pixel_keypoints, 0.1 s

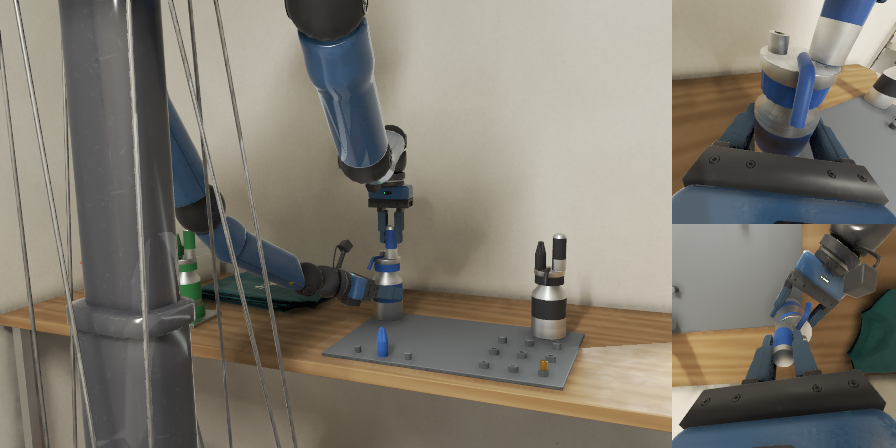R 129 31 1605, 3 99 17, -94 -3 34, 26. L 124 157 1642, 85 15 50, 48 13 -87, 71. Base. Camera 1338, -3 -99 -16

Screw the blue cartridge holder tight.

R553441500559519496548517503 L508588500560602504542591498 B500500500
